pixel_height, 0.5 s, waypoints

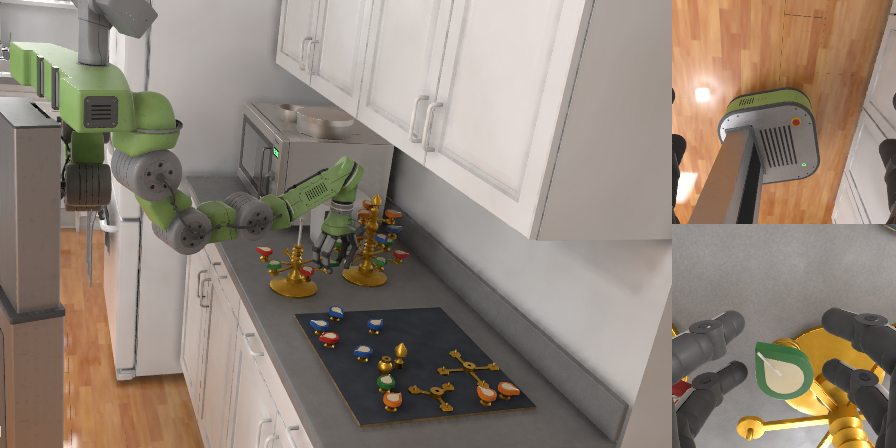R 98 795 1849, 0 100 -1, -73 -1 -68, 46, tips 18 -31 147, 18 31 147, -18 33 147, -18 -33 147. L -680 858 2137, 0 100 0, 92 0 39, 126, tips 18 74 147, 18 -74 147, -18 -74 147, -18 74 147. Base. Camera 893, 4 35 94, 99 -13 0

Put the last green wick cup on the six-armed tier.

R330258127500545500499t500500499i500500500m500498500r500502500 L075213035500500500500 B500500500
